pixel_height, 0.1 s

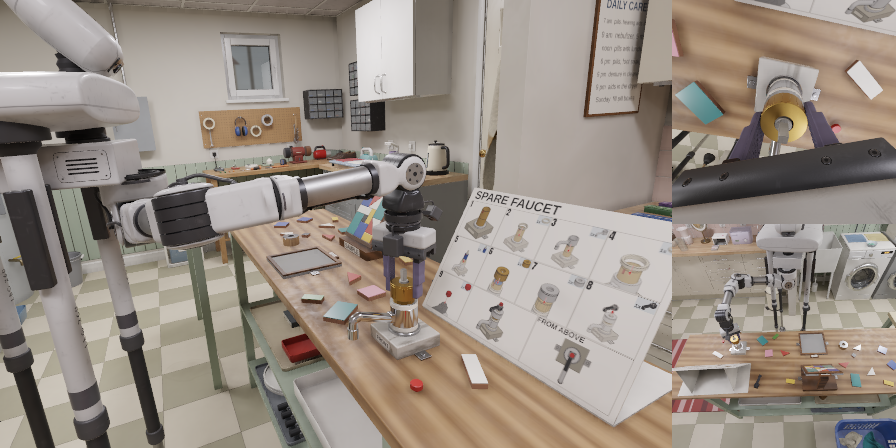R 113 322 689, 0 100 0, 75 0 -66, 49. Base. Camera 439, -1 26 96, 100 6 0

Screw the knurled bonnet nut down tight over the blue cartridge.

R403286117500558501490 B500500500
